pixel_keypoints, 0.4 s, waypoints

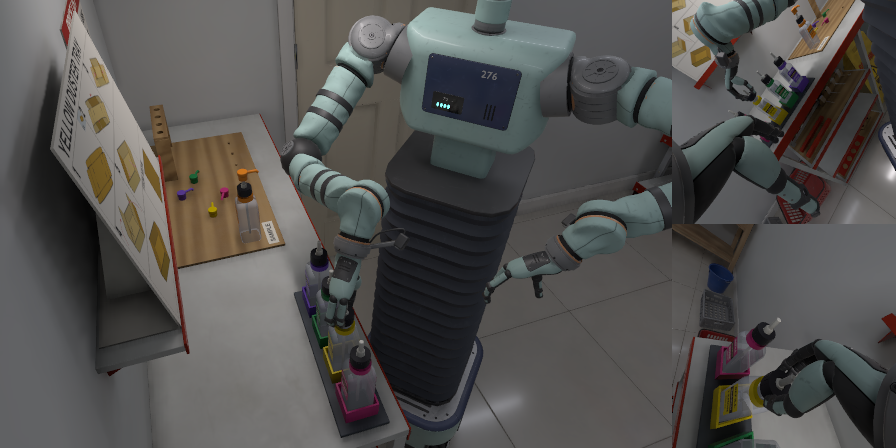R 15 163 889, 0 76 65, -44 58 -68, 29, tips 12 18 104, 18 60 105, 3 59 105. L 333 132 924, -1 76 65, 100 -2 4, 81, tips 13 10 103, 18 -89 104, 3 -90 105. Base. Camera 879, 1 -76 -65

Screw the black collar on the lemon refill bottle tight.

R509564499516629485499635515t502506499i500496499m500499500 L692534500701602500649604500 B500500500
